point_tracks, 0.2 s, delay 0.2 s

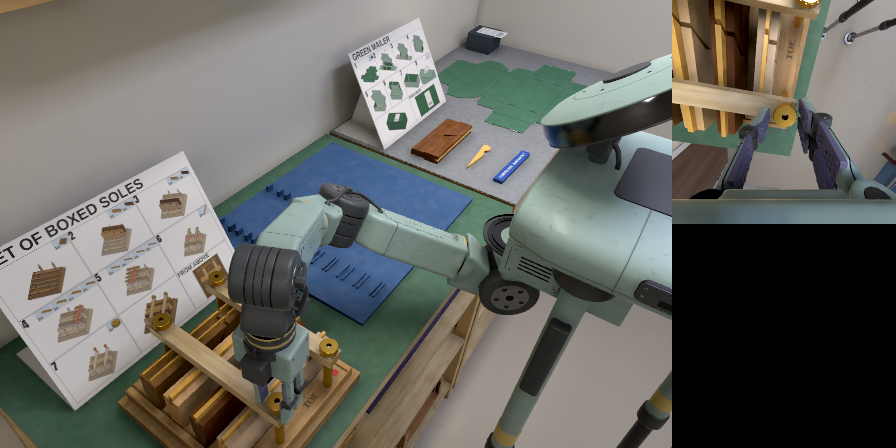R -85 246 731, -3 77 64, 90 30 -32, 36. Base. Camera 831, 3 -77 -64
0: (270.6, 344.5, 0.654)
1: (258.1, 388.2, 0.741)
2: (292.3, 404.5, 0.722)
base: (0.000, 0.000, 0.000)

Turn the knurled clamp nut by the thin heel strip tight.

0: (270.9, 344.5, 0.654)
1: (261.7, 390.2, 0.738)
2: (288.9, 402.6, 0.724)
